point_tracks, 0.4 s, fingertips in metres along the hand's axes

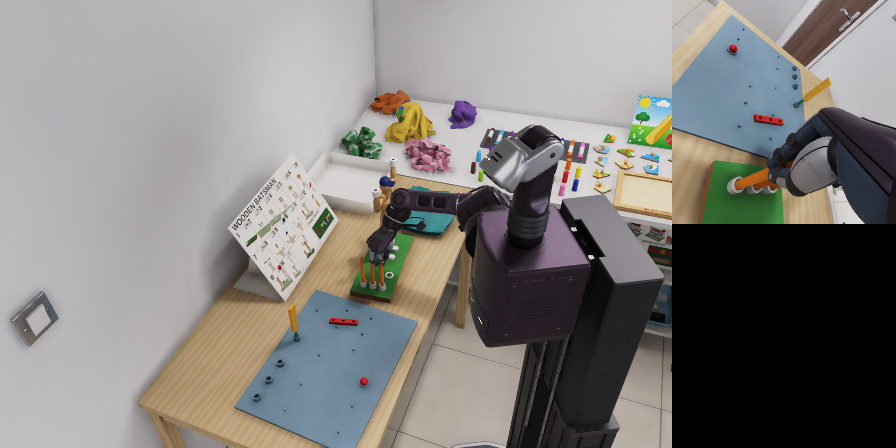R 135 114 1732, 3 76 65, -76 45 -48, 0, tips 12 30 104, 19 37 104, 5 48 105, -8 36 47, -18 35 43. Base. Camera 1335, -8 -77 -63
0: (381.5, 231.1, 1.653)
1: (383.2, 259.9, 1.736)
2: (378.3, 263.2, 1.727)
3 thumb: (0.012, 0.030, 0.104)
4 index: (0.019, 0.037, 0.104)
5 middle: (0.005, 0.048, 0.105)
6 ring: (-0.008, 0.036, 0.047)
7 little: (-0.018, 0.035, 0.043)
base: (0.000, 0.000, 0.000)

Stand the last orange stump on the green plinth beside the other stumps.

0: (381.6, 233.9, 1.660)
1: (383.3, 262.5, 1.743)
2: (378.5, 265.7, 1.734)
3 thumb: (0.010, 0.038, 0.101)
4 index: (0.018, 0.035, 0.102)
5 middle: (0.005, 0.040, 0.101)
6 ring: (-0.008, 0.035, 0.047)
